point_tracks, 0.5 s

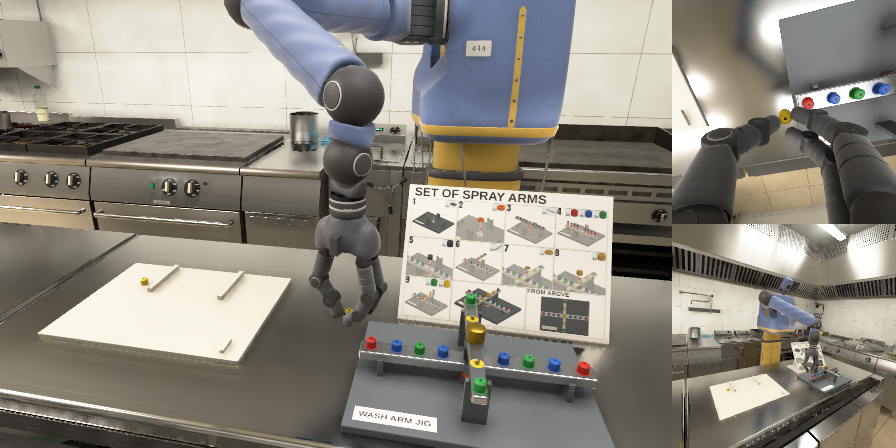R 18 147 821, 0 93 36, 89 17 -43, 9, tips 0 -16 176, 15 18 178, -15 12 178. Base. Camera 565, 0 -93 -36
0: (346.0, 244.6, 0.777)
1: (338.0, 305.8, 0.827)
2: (352.8, 309.8, 0.814)
3: (0.000, -0.016, 0.176)
4: (0.015, 0.018, 0.178)
5: (-0.015, 0.012, 0.178)
base: (0.000, 0.000, 0.000)

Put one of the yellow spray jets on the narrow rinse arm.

0: (422.3, 253.0, 0.713)
1: (409.3, 320.1, 0.759)
2: (425.0, 322.6, 0.753)
3: (0.000, -0.015, 0.176)
4: (0.015, 0.016, 0.177)
